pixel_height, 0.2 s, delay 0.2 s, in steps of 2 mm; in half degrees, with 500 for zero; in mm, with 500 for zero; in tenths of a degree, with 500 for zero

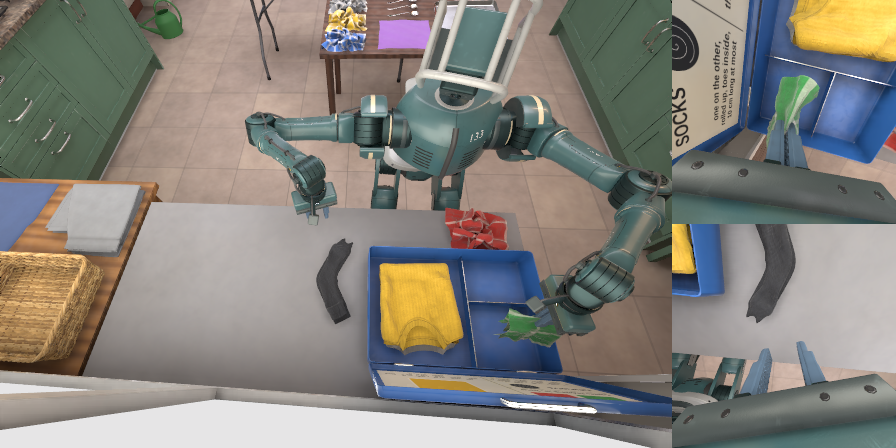R -89 764 423, 0 100 0, -96 0 -27, 36. L 430 730 120, -2 99 -15, 6 15 99, 2. Base. Camera 1725, -4 89 46, 100 5 0

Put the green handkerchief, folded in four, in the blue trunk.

R317215480 L533338476479500502498 B500500500
